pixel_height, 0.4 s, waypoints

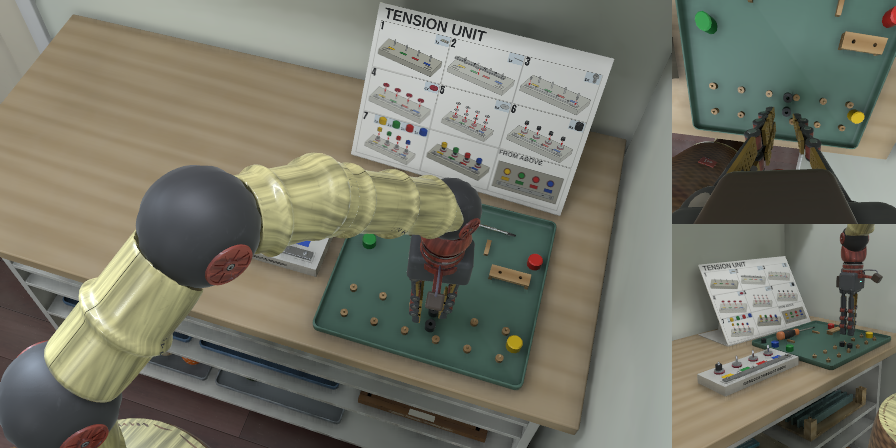R 127 1077 570, -1 100 1, 99 1 -15, 29. Camera 1153, -2 83 56, 100 3 0

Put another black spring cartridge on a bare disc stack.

R433315051500495499500
